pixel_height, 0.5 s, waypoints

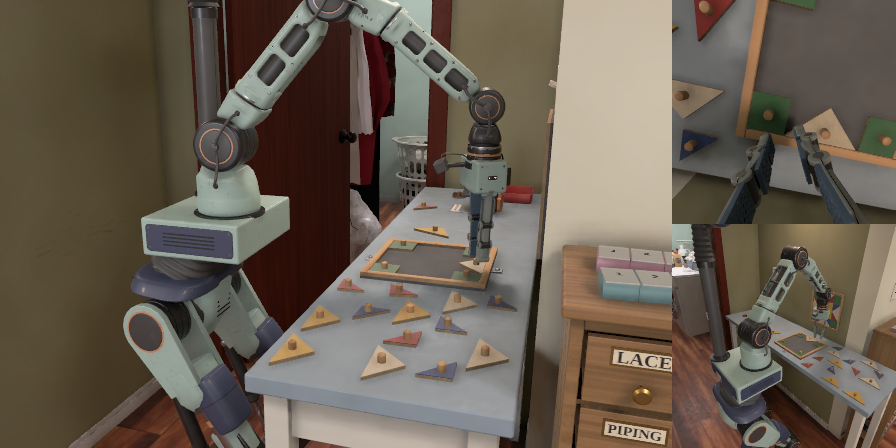R 283 397 1249, 0 100 0, -16 0 99, 28. Base. Camera 461, 0 27 96, 100 0 0

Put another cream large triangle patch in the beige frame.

R481281065500498500500 B500500500
